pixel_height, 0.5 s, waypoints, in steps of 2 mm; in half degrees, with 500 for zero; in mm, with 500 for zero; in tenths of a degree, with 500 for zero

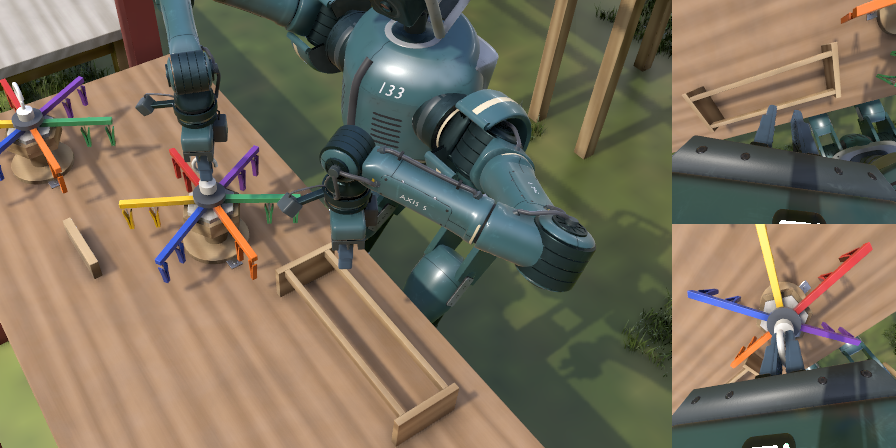R -214 935 983, 1 100 1, -6 0 100, 6. L 22 920 784, 0 100 0, -6 0 100, 22. Base. Camera 1892, 1 74 68, 100 -1 0

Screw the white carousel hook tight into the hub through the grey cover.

R206173475500500500494 B500500500
